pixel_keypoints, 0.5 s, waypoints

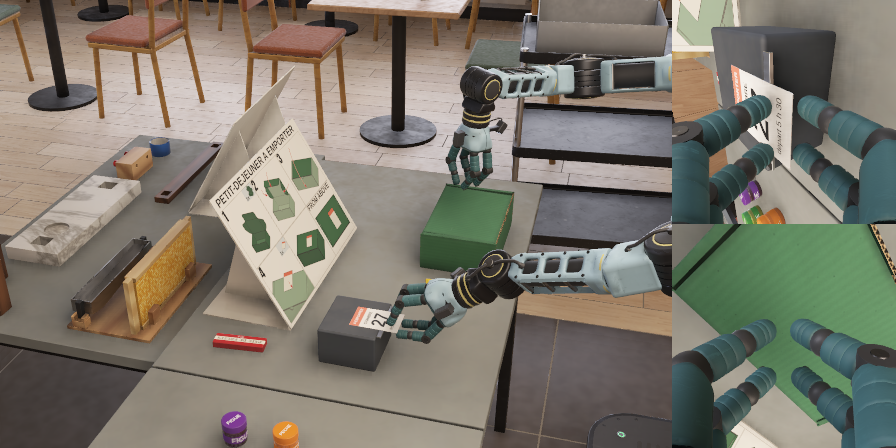R 291 -99 1951, -6 88 48, 56 43 -71, 8, tips 19 -12 131, 19 12 131, -19 13 131, -19 -13 131. L 118 177 1604, -75 41 51, 58 78 23, 15, tips 18 16 131, 19 -16 131, -19 -15 131, -19 14 131. Base. Camera 1018, -2 -87 -49

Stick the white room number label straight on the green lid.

R621346505615420502623421509t500504499i500493498m500494498r500507498 L615606501566655501555630501t500500500i500499501m500498501r500502501 B500500500
